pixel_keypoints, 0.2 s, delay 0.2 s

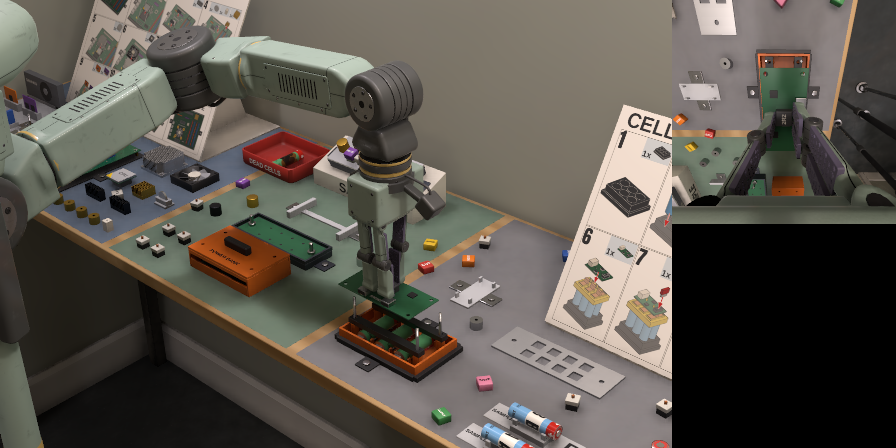R 65 64 1417, 4 87 50, -70 38 -60, 21. Base. Camera 856, -5 -87 -49

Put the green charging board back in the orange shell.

R556456494567573492551588497
